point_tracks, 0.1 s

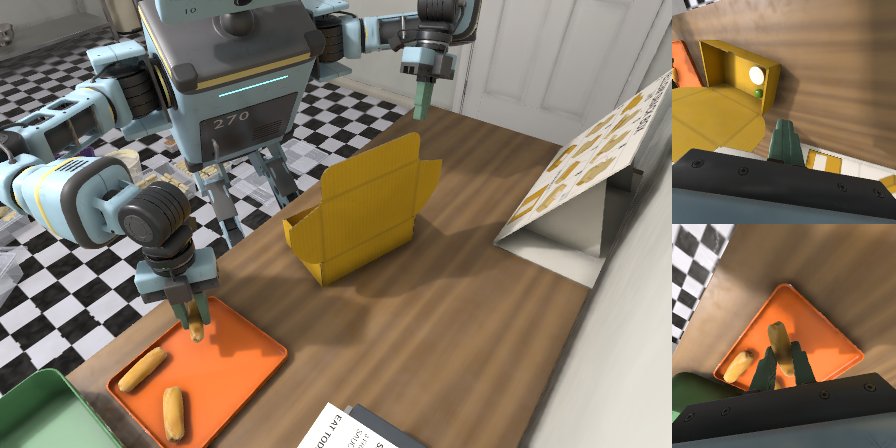R -231 155 700, 7 81 58, 96 -21 17, 21. L 173 -226 872, -12 94 31, 78 -10 61, 0. Base. Camera 642, -4 -73 -69
0: (173.4, 261.8, 0.630)
1: (181.8, 320.2, 0.696)
2: (207.5, 314.0, 0.704)
10: (430.3, 50.4, 0.835)
11: (422.5, 113.1, 0.879)
12: (416.1, 112.6, 0.866)
base: (0.000, 0.000, 0.000)

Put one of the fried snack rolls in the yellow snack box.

0: (187.0, 231.6, 0.632)
1: (195.6, 293.2, 0.697)
2: (220.0, 285.8, 0.706)
10: (430.3, 50.4, 0.836)
11: (422.6, 113.1, 0.879)
12: (416.1, 112.6, 0.867)
